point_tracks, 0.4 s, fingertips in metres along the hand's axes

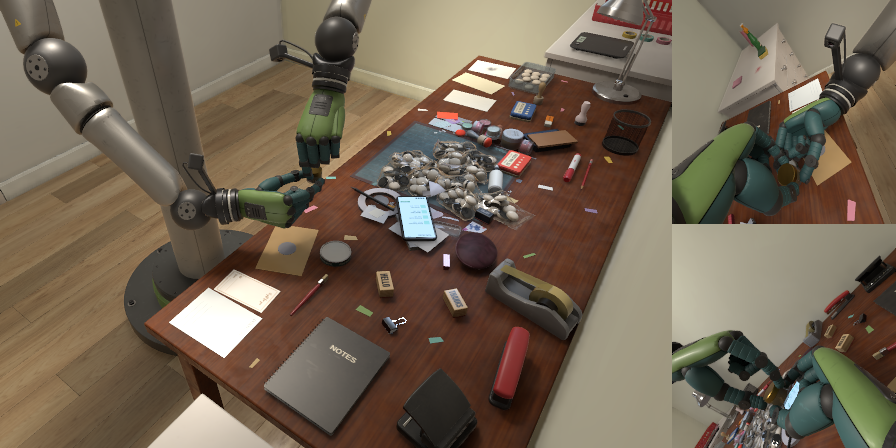R -45 -83 902, 73 -49 47, 68 46 -57, 12, tips 15 29 124, 15 66 125, 7 45 62, -10 43 56, -22 42 51. L -42 -102 891, 0 75 66, 27 -63 73, 13, tips 15 -27 124, 15 -66 126, 7 -44 65, -10 -42 58, -21 -41 53. Camera 648, 0 -76 -65
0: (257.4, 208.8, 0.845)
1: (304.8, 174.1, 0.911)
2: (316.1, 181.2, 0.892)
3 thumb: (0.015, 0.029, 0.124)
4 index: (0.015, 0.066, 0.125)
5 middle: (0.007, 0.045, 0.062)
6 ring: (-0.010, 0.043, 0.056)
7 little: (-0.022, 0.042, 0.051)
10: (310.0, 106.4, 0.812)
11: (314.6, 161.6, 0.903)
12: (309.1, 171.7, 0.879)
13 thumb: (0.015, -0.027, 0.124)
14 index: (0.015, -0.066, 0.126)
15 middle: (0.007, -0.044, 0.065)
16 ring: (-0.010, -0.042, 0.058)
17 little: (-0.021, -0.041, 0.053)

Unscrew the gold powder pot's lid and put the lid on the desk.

0: (253.6, 205.7, 0.852)
1: (307.2, 175.4, 0.908)
2: (313.4, 180.3, 0.896)
3 thumb: (0.015, 0.049, 0.117)
4 index: (0.019, 0.045, 0.118)
7 little: (-0.021, 0.041, 0.051)
10: (310.2, 105.8, 0.811)
11: (310.8, 163.3, 0.897)
12: (313.8, 169.3, 0.882)
13 thumb: (0.016, -0.033, 0.123)
14 index: (0.016, -0.059, 0.124)
15 middle: (0.007, -0.045, 0.066)
